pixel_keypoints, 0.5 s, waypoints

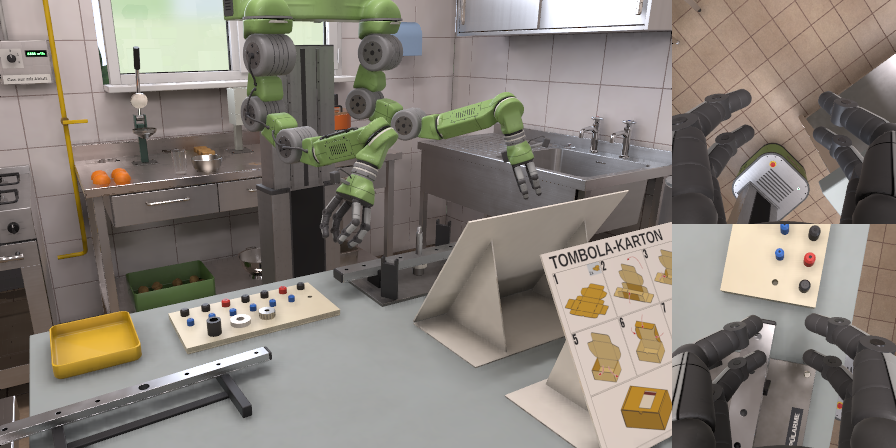R 7 31 1286, -36 93 -3, -64 -23 73, 36, tips 18 -26 146, 18 26 146, -18 26 146, -18 -25 146. L 577 -102 1641, 35 91 23, -18 30 -94, 57, tips 18 37 146, 18 -36 147, -18 -36 147, -18 37 147. Base. Camera 554, -1 -95 -31

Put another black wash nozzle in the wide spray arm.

R484493484467569490458558490t500500500i500499500m500500500r500500500 L680391500693453497689442502t500500500i500500500m500500500r500500500 B500500500
